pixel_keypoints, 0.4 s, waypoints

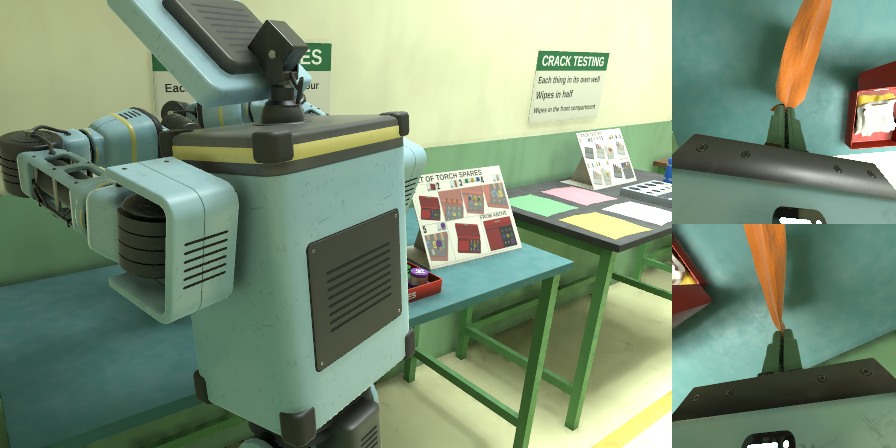R -409 -81 1434, 2 99 14, -95 7 -32, 3. L -350 -15 1236, -11 85 52, 94 -7 32, 2. Base. Camera 665, 4 -95 -32

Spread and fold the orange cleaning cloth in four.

R343354487351423488340423486 L347381487356454487342455486 B500500500
